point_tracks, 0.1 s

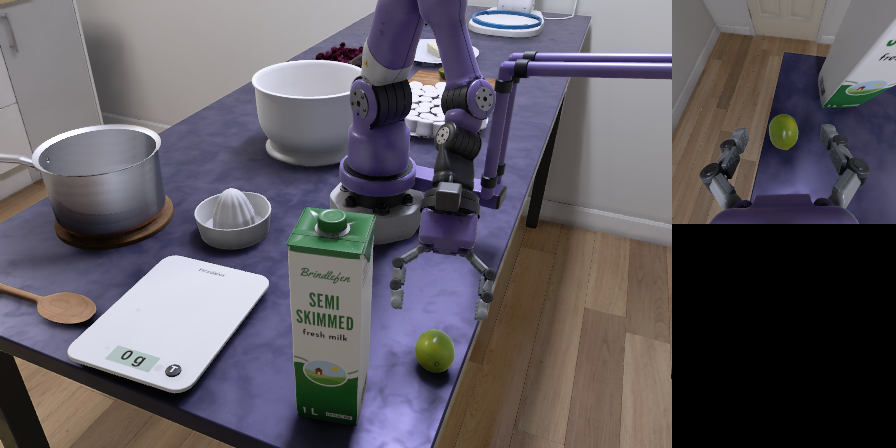R 115 102 665, -15 96 -21, -98 -12 17, 82. Camera 509, 0 -85 -53
0: (448.7, 211.6, 0.690)
1: (482.8, 320.1, 0.656)
2: (392.0, 307.1, 0.673)

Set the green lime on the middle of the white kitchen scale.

0: (450.2, 216.4, 0.694)
1: (485.6, 324.3, 0.660)
2: (395.1, 312.4, 0.677)
